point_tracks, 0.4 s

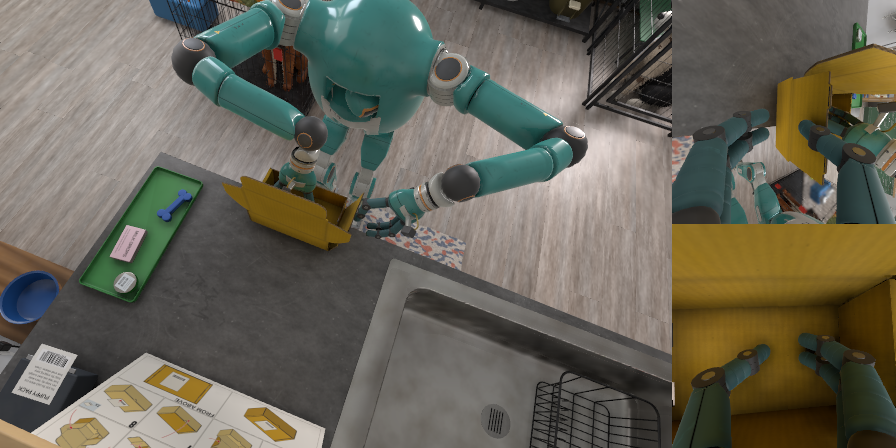R -123 -37 885, -29 66 69, -92 -40 -1, 31, tips 0 -24 145, 12 24 146, -12 24 146. L 71 -2 804, -73 33 59, -66 -54 -52, 32, tips 0 25 146, 12 -24 147, -12 -24 147. Base. Camera 829, 8 -39 -92
0: (298.0, 173.7, 0.803)
1: (296.8, 212.8, 0.886)
2: (278.9, 205.0, 0.885)
3: (0.000, -0.024, 0.145)
4: (0.012, 0.024, 0.146)
5: (-0.012, 0.024, 0.146)
10: (408.9, 203.5, 0.733)
11: (358.1, 215.9, 0.790)
12: (371.7, 227.8, 0.817)
13: (0.000, 0.025, 0.146)
14: (0.012, -0.024, 0.147)
15: (-0.012, -0.024, 0.147)
base: (0.000, 0.000, 0.000)

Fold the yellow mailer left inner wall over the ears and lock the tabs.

0: (297.6, 176.0, 0.811)
1: (298.4, 215.1, 0.895)
2: (276.6, 205.5, 0.894)
3: (0.000, -0.033, 0.148)
5: (-0.012, 0.030, 0.148)
10: (382.2, 192.0, 0.731)
11: (337.1, 209.2, 0.799)
12: (353.3, 220.9, 0.821)
14: (0.012, -0.023, 0.146)
